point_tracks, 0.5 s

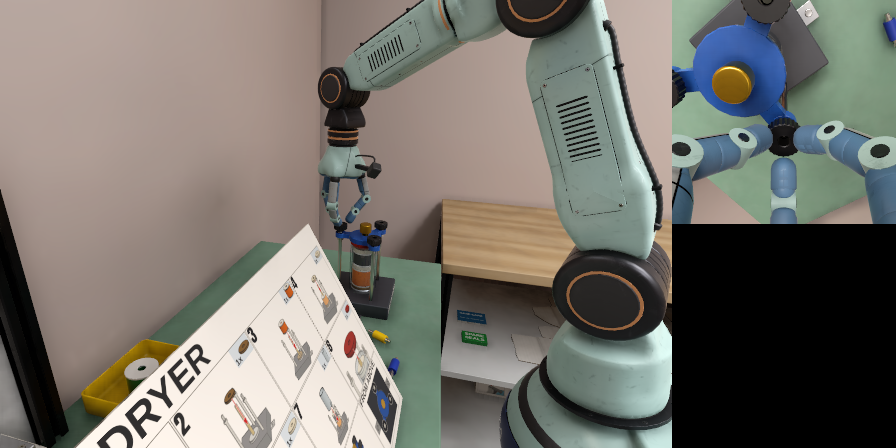R 10 -13 797, -2 94 35, -99 4 -16, 17, tips 0 -17 145, 14 8 145, -14 8 145. Base. Camera 448, 3 -94 -35
0: (341.3, 158.6, 0.756)
1: (348.5, 216.2, 0.800)
2: (330.8, 216.8, 0.794)
3: (0.000, -0.017, 0.145)
4: (0.014, 0.008, 0.145)
5: (-0.014, 0.008, 0.145)
base: (0.000, 0.000, 0.000)

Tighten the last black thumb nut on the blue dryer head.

0: (341.3, 158.3, 0.755)
1: (341.5, 213.3, 0.815)
2: (337.6, 219.3, 0.779)
3: (0.000, -0.018, 0.146)
4: (0.015, 0.009, 0.146)
5: (-0.015, 0.009, 0.146)
